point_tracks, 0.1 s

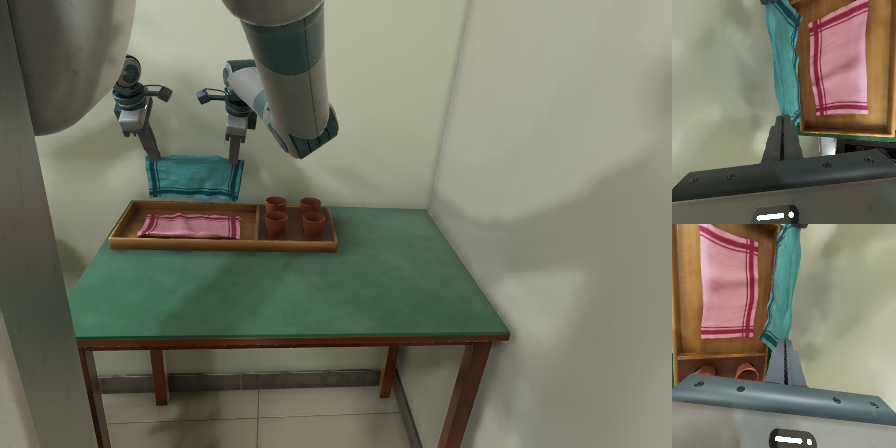R -274 -175 1229, -25 61 76, -5 -79 62, 2. L -474 -180 1199, -2 61 79, 10 79 -61, 2. Base. Camera 591, 9 -89 -45
0: (236.3, 122.9, 1.138)
1: (232.1, 160.4, 1.222)
2: (232.9, 154.7, 1.236)
10: (138.4, 117.4, 1.104)
11: (152.7, 156.9, 1.192)
12: (153.8, 151.1, 1.205)
base: (0.000, 0.000, 0.000)

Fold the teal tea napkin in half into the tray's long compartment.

0: (236.3, 135.3, 1.137)
1: (232.3, 171.8, 1.222)
2: (233.0, 166.3, 1.235)
10: (137.7, 129.9, 1.103)
11: (152.0, 168.4, 1.191)
12: (153.2, 162.5, 1.204)
